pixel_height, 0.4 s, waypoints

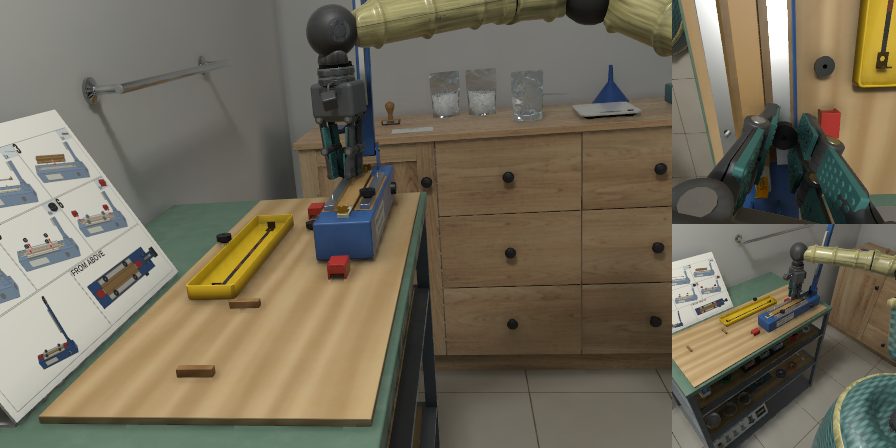R -8 249 1225, 0 100 0, -88 0 48, 21. Base. Camera 353, -3 28 96, 100 10 0

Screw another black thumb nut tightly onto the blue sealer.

R344167102500595500492 B500500500
